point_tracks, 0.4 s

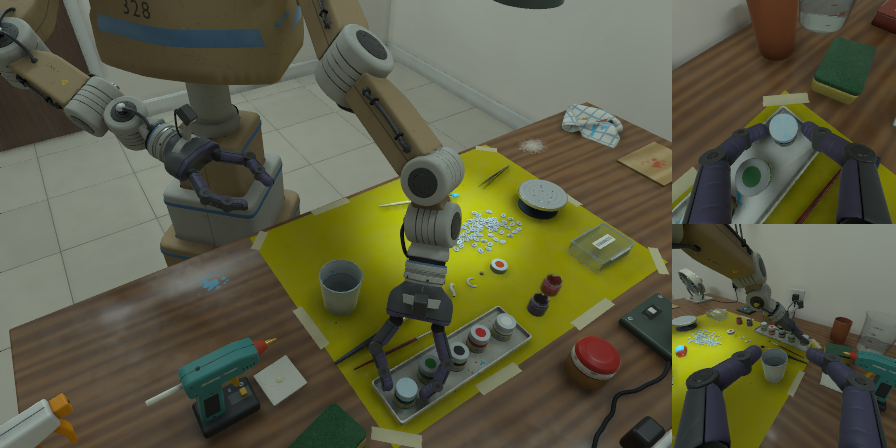R -127 -50 691, 86 47 -19, -47 59 -66, 48, tips 0 -33 146, 0 32 146. L 101 230 650, -17 99 -3, -97 -16 16, 37, tips 0 27 146, 0 -26 147. Camera 1396, 1 -73 -68
0: (188.1, 154.7, 0.714)
1: (264.0, 178.2, 0.713)
2: (237.4, 202.5, 0.668)
3: (0.000, -0.033, 0.146)
4: (0.000, 0.032, 0.146)
10: (419.4, 301.0, 0.653)
11: (386.2, 379.8, 0.655)
12: (425.8, 388.4, 0.646)
13: (0.000, 0.027, 0.146)
14: (0.000, -0.026, 0.147)

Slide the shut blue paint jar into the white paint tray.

0: (188.1, 154.6, 0.714)
1: (264.1, 178.0, 0.713)
2: (237.4, 202.4, 0.668)
4: (0.000, 0.033, 0.146)
10: (418.9, 299.6, 0.653)
11: (384.3, 378.2, 0.655)
12: (426.8, 387.4, 0.645)
13: (0.000, 0.029, 0.146)
14: (0.000, -0.029, 0.147)
